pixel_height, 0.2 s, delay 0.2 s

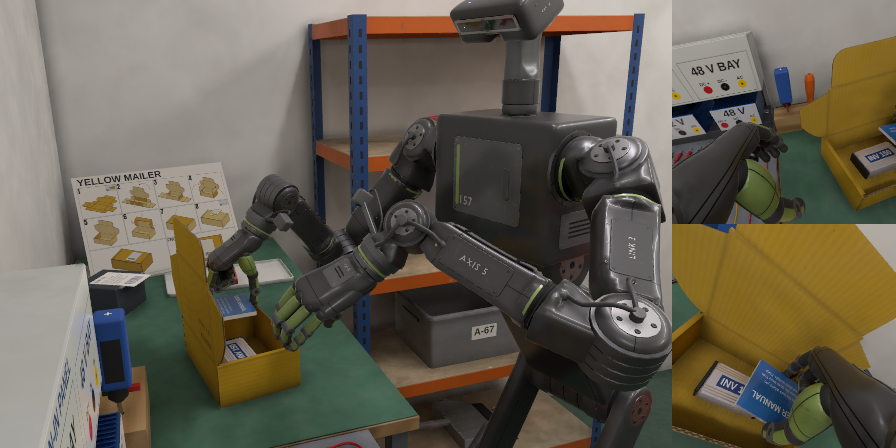R -210 442 1064, 0 100 1, -94 0 -35, 45, tips 15 7 125, 15 87 126, 6 45 62, -10 43 56, -22 41 51. L -55 383 827, -29 88 37, 86 8 50, 63, tips 14 -8 124, 21 -86 125, 4 -86 125, -13 -87 121, -27 -89 109. Base. Camera 556, -1 27 96, 100 3 0

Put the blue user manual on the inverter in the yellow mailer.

R236331072500486500485t501508500i501492500m500500500r500499500l501500500 L305324172500500500501t500499500i500500500m500501500r500501500l500500500 B500500500
